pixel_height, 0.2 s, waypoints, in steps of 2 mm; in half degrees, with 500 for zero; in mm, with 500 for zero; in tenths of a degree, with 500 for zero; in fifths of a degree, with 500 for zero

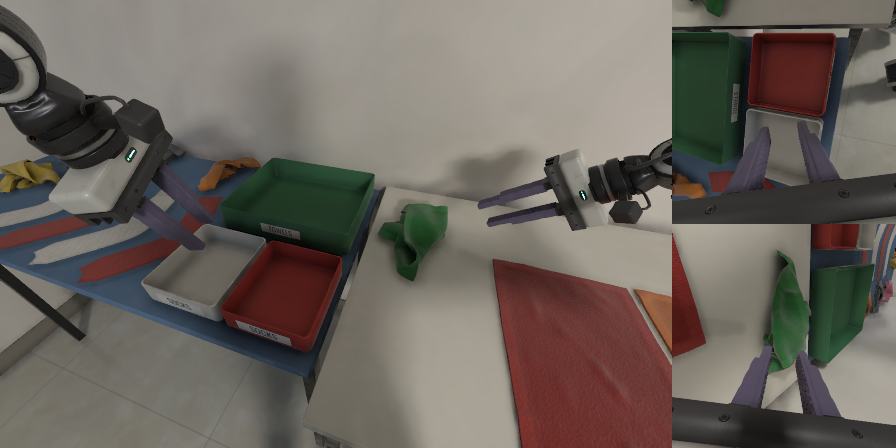R 325 348 452, -61 66 43, -54 -75 38, 34. L -211 272 311, 18 94 30, -4 31 -95, 38. Base. Head 0 40. Camera 1294, 0 64 77, 100 0 0

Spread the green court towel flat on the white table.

R485211466513489500501 L197228511500500500500 B500500500 E502501
